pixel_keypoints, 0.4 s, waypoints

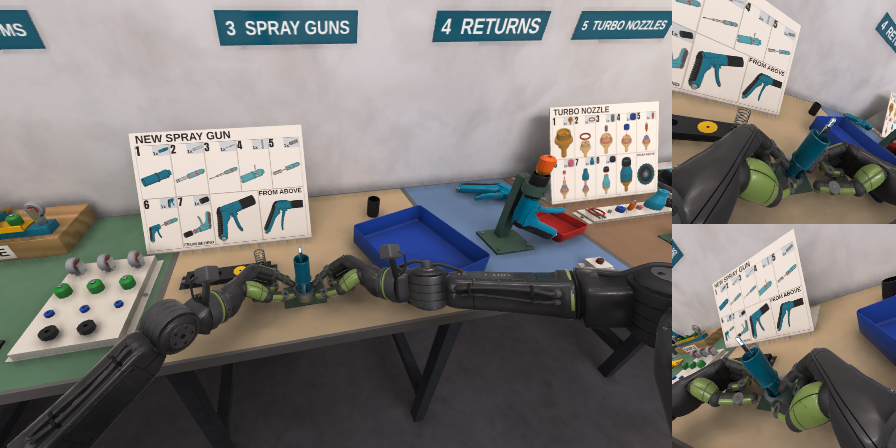R -37 133 607, -86 48 14, -19 -58 80, 4, tips 15 33 124, 16 61 125, 6 44 74, -10 40 66, -21 40 59. L -95 133 603, 87 26 41, 20 58 -79, 4, tips 15 -33 124, 15 -61 125, 7 -43 75, -10 -40 66, -21 -39 60. Base. Head -11 35. Camera 1283, 0 -81 -58

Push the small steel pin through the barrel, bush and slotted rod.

R532552501482601498481585506t500501500i499501500m500500499r500500500l499500500 L394579498453600504452590496t500500500i500500500m500500499r500500499l500500501 B500500500
